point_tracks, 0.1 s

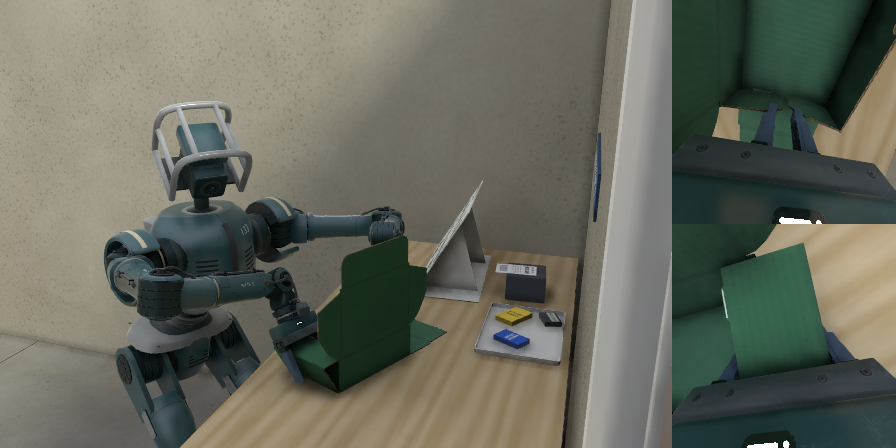R -52 325 1505, 40 91 -9, -70 24 -67, 79. L 117 227 1659, 2 96 26, -72 -17 67, 21. Base. Camera 768, -1 -96 -28
0: (290.5, 318.6, 1.516)
1: (327.3, 359.9, 1.539)
2: (295.2, 377.0, 1.472)
10: (382.6, 269.0, 1.627)
11: (376.0, 312.9, 1.673)
12: (388.9, 317.4, 1.645)
base: (0.000, 0.000, 0.000)

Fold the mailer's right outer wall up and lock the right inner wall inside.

0: (291.7, 325.1, 1.523)
1: (327.3, 367.5, 1.541)
2: (296.3, 382.9, 1.476)
10: (383.9, 274.6, 1.629)
11: (376.6, 317.7, 1.678)
12: (390.1, 322.7, 1.648)
